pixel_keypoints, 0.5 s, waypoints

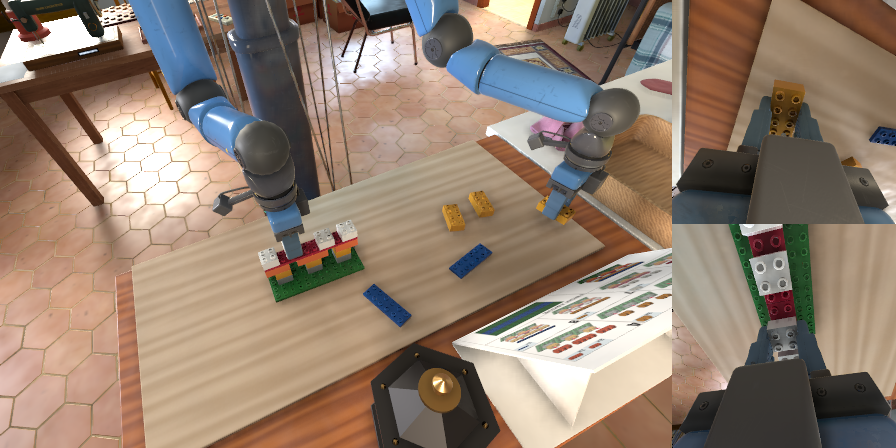R -85 38 672, 8 65 76, 37 69 -63, 30. L 462 -35 748, 8 66 75, -79 50 -36, 30. Base. Camera 1432, -7 -65 -75

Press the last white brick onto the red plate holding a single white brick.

R442466503454525489456537517 L743407501715478508721470494 B500500500
